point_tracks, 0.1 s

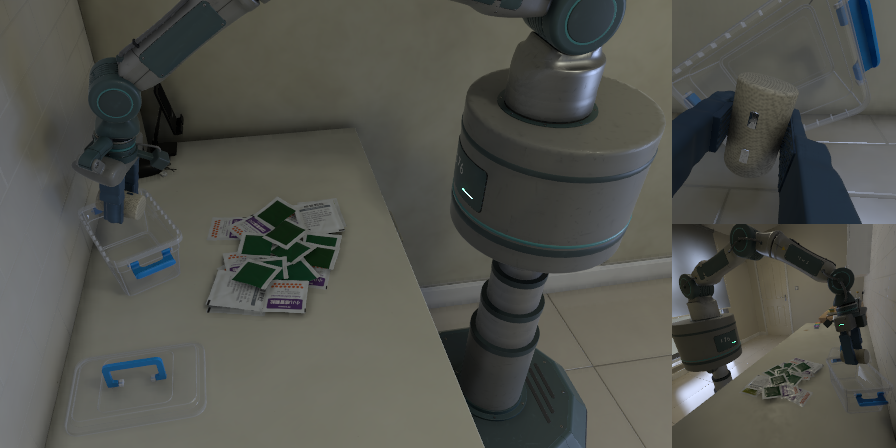R -391 -18 1033, -24 74 63, -15 61 -77, 43. Camera 1514, 0 -79 -62
0: (114.1, 158.0, 0.957)
1: (121.9, 202.3, 1.058)
2: (106.0, 223.6, 1.009)

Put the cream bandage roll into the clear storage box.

0: (115.2, 161.5, 0.961)
1: (121.4, 207.4, 1.057)
2: (108.9, 224.4, 1.018)
